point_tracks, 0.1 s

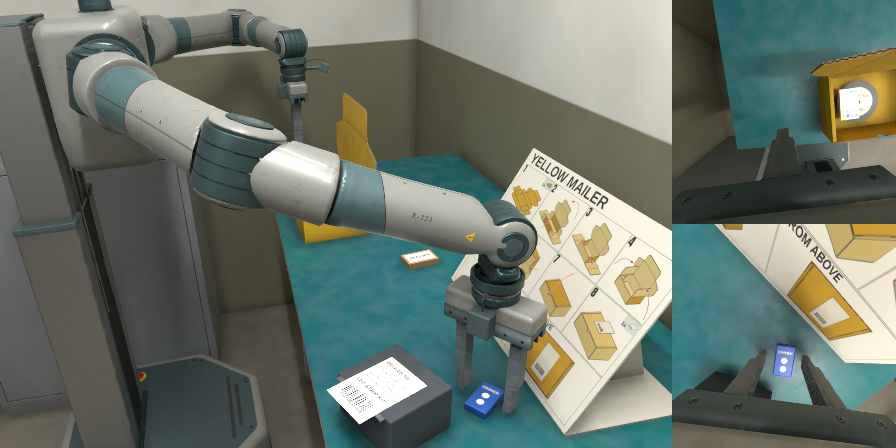R 221 244 825, 4 90 44, 74 27 -62, 64. L -105 -234 1567, 4 90 43, 25 41 -88, 0. Base. Camera 612, -5 -90 -44
0: (491.8, 322.2, 0.772)
1: (460.4, 376.9, 0.851)
2: (512.1, 402.5, 0.799)
10: (294.2, 96.2, 1.515)
11: (298.2, 140.1, 1.558)
12: (296.8, 138.1, 1.576)
base: (0.000, 0.000, 0.000)

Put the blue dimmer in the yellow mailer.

0: (490.5, 326.7, 0.776)
1: (459.6, 380.8, 0.854)
2: (511.0, 406.5, 0.802)
10: (294.1, 96.1, 1.516)
11: (298.0, 140.0, 1.558)
12: (296.7, 138.1, 1.576)
